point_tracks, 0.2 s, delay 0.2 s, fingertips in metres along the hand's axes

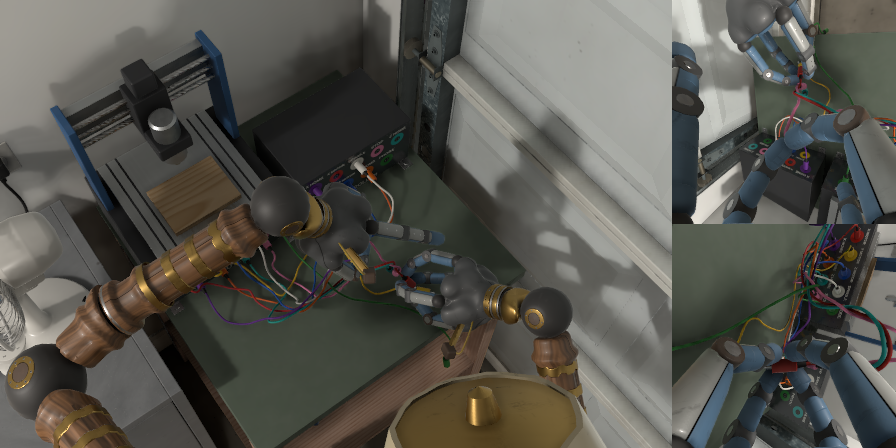R 137 109 1503, -72 -12 69, -4 -98 -21, 16, tips 0 -16 178, 17 -2 178, -1 20 178, -19 3 178. L 52 23 1350, 45 17 88, -8 99 -14, 0, tips 0 14 163, 123 0 175, 0 -2 163, -116 0 177. Base. Camera 2301, -3 -50 -87
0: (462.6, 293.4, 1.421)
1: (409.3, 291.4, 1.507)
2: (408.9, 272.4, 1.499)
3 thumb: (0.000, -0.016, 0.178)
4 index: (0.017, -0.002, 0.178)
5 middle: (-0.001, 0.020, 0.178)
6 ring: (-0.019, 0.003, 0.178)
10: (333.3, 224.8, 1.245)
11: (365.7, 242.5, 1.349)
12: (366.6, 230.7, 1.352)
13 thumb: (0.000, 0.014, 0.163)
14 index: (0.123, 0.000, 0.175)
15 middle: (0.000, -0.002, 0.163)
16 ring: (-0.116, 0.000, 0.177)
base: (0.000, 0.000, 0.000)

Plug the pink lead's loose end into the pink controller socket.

0: (472.5, 294.3, 1.436)
1: (421.0, 289.5, 1.524)
2: (420.7, 278.5, 1.521)
3 thumb: (0.000, -0.003, 0.171)
4 index: (-0.003, 0.000, 0.167)
5 middle: (0.000, 0.001, 0.168)
6 ring: (0.002, 0.000, 0.167)
10: (333.3, 224.6, 1.245)
11: (365.6, 242.4, 1.349)
12: (366.5, 230.5, 1.351)
13 thumb: (0.000, 0.007, 0.157)
14 index: (0.129, 0.000, 0.170)
15 middle: (0.000, 0.009, 0.154)
